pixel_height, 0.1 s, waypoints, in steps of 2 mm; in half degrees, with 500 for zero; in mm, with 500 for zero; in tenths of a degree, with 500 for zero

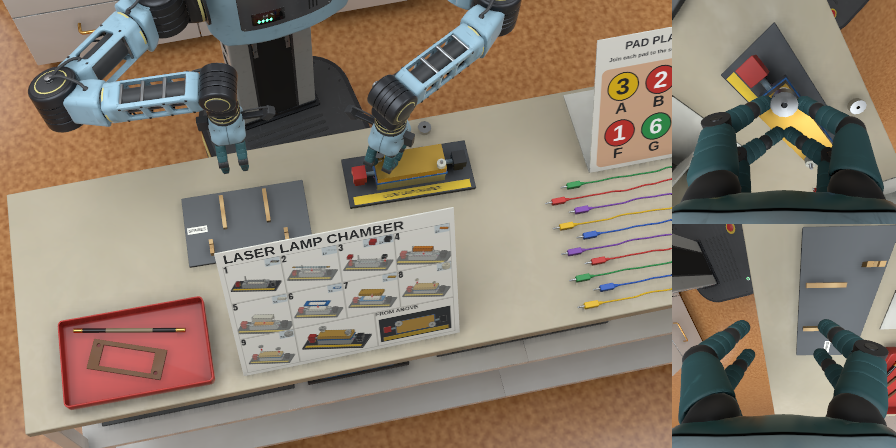R -220 1688 868, 0 100 0, 16 0 -99, 70, tips 19 -43 131, 19 43 131, -19 43 131, -19 -43 131. L 80 1733 869, 0 100 0, 47 0 88, 24, tips 19 20 130, 19 -20 131, -19 -7 126, -19 7 126. Base. Camera 2625, -1 92 39, 100 1 0

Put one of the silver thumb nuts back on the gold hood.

R231146469500500500500t500500500i500500500m500500500r500499500 L387153446500464500503t500502500i500498500m500497500r500502500 B501499501
